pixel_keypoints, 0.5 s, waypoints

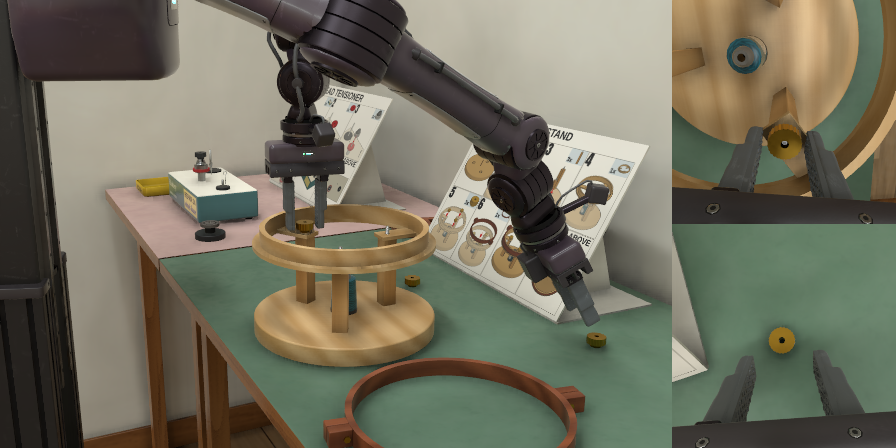R 343 118 1084, 48 82 32, 16 27 -95, 46. L -47 -5 1168, 0 96 27, -96 7 -25, 34. Base. Camera 471, 0 -96 -27

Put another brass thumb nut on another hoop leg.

R709521500731611500754637500 L467376500463501484472486515 B500500500
